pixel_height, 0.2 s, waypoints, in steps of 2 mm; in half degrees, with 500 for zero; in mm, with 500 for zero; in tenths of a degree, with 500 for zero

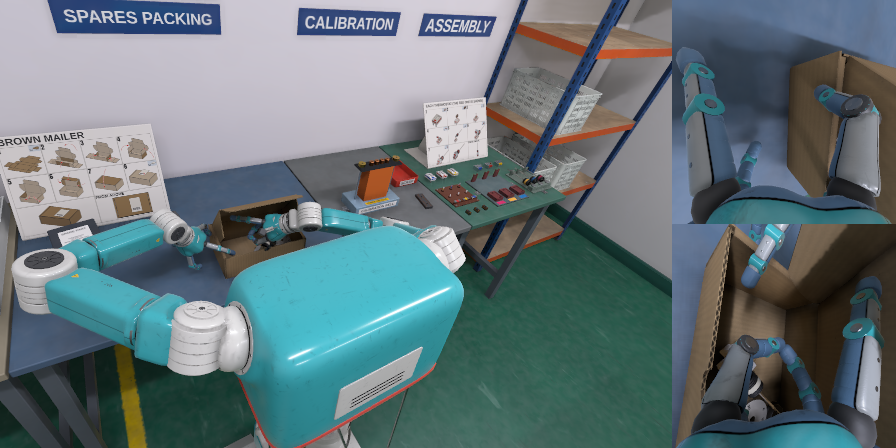R -155 786 880, -80 57 18, 4 -26 97, 0, tips 0 -8 121, 88 0 116, 0 2 119, -88 0 116. L -289 830 839, 20 83 52, 10 -54 83, 86, tips 0 50 123, 92 0 112, 0 -50 123, -96 0 108. Base. Camera 1663, 9 63 78, 99 -14 0

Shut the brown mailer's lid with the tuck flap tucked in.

R257230443497507495501t500498501i499500500m500504502r503500502 L203249415500501501502t500501499i503500497m500500500r506500505 B500500500
